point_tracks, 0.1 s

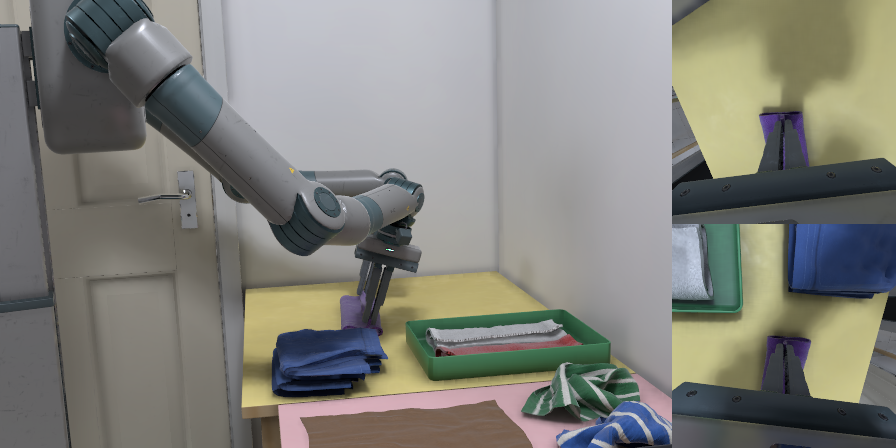R 70 192 1598, -25 95 16, -97 -25 -5, 4. L 64 155 1816, -25 95 17, 97 25 5, 4. Base. Camera 1267, -5 -98 -17
0: (384.0, 261.1, 1.579)
1: (374.5, 317.3, 1.599)
2: (363.2, 314.5, 1.598)
10: (375.6, 240.6, 1.796)
11: (367.1, 290.2, 1.817)
12: (357.2, 287.7, 1.816)
base: (0.000, 0.000, 0.000)

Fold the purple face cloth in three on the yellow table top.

0: (383.8, 260.9, 1.579)
1: (376.8, 317.6, 1.599)
2: (360.8, 313.7, 1.598)
10: (375.2, 239.9, 1.796)
11: (369.0, 290.1, 1.817)
12: (355.0, 286.6, 1.815)
